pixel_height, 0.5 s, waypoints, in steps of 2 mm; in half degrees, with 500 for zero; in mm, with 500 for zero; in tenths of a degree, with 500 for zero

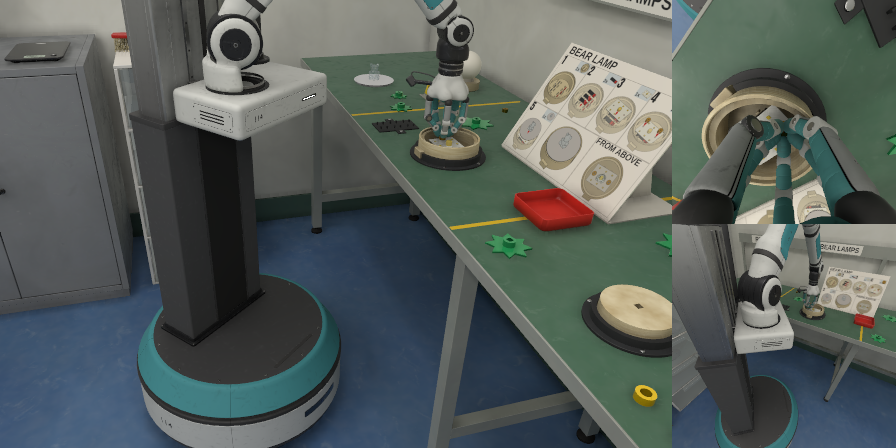R 287 534 1385, 0 100 -1, 98 0 20, 9, tips 0 -13 147, 12 -4 147, 7 10 147, -8 10 146, -11 -4 147. Base. Camera 1387, 1 51 86, 100 -2 0

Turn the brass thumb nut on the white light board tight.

R442131425501621499499t500501499i498502499m499499500r501499500l499500500
